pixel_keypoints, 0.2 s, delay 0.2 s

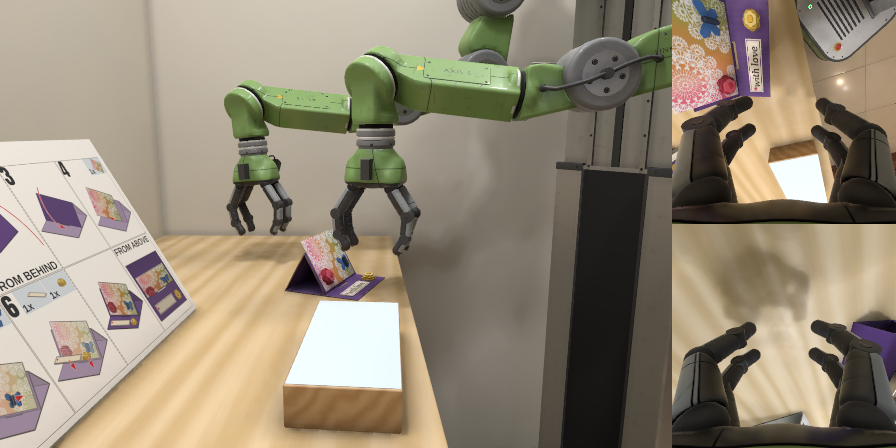R -155 6 1052, 9 98 15, 91 -2 -41, 60, tips 18 -38 146, 18 38 147, -18 38 147, -18 -38 147. L 62 29 801, 1 98 19, 92 7 -39, 70, tips 18 43 147, 18 -43 147, -18 -43 147, -18 43 146. Base. Camera 274, -1 -98 -18

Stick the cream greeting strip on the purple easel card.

done
